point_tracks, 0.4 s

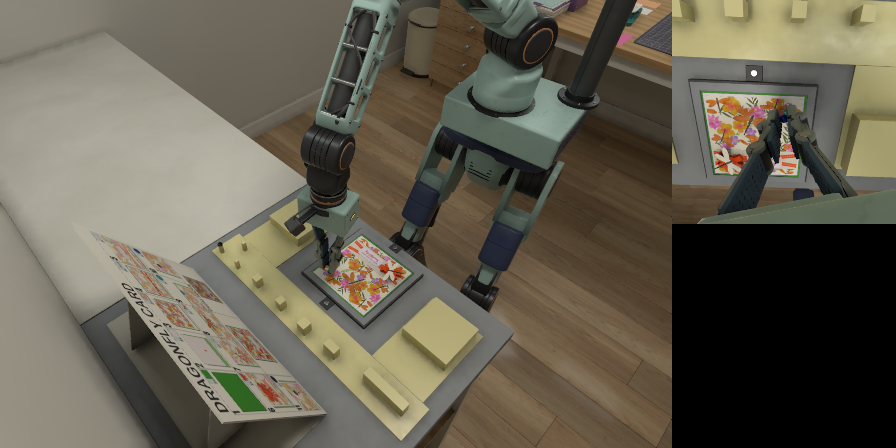R -14 74 916, -1 68 73, -88 -35 32, 10. Base. Camera 778, 0 -68 -74
0: (327.7, 218.6, 0.828)
1: (334.5, 262.4, 0.911)
2: (321.5, 256.7, 0.921)
base: (0.000, 0.000, 0.000)

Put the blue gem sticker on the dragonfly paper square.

0: (376.0, 235.0, 0.811)
1: (378.3, 277.8, 0.894)
2: (365.7, 272.4, 0.903)
